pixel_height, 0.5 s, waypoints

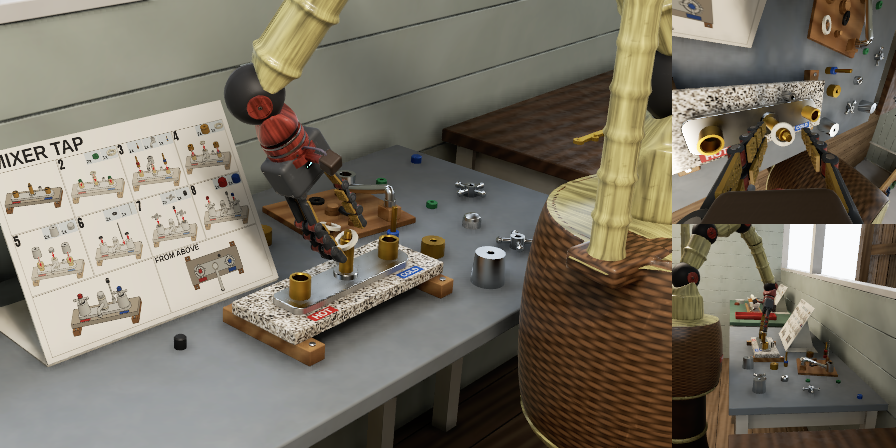R 40 681 1525, 47 84 27, 54 -52 66, 56. Base. Camera 810, 2 40 92, 100 -4 0

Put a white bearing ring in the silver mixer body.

R341232130502500496500 B500500500
